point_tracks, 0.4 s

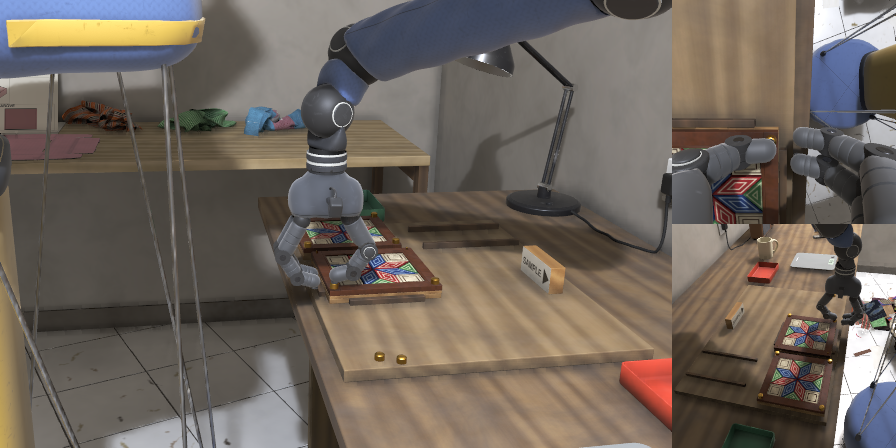R -18 89 1191, -2 95 30, -99 2 -13, 15, tips 0 -20 157, 15 18 160, -15 18 160. Camera 497, 3 -95 -30
0: (324.7, 206.2, 1.155)
1: (334.5, 280.9, 1.193)
2: (311.7, 281.5, 1.188)
3: (0.000, -0.020, 0.157)
4: (0.015, 0.018, 0.160)
5: (-0.015, 0.018, 0.160)

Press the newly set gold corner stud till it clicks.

0: (324.2, 215.2, 1.158)
1: (334.0, 289.5, 1.196)
2: (310.7, 290.1, 1.191)
3: (0.000, -0.021, 0.160)
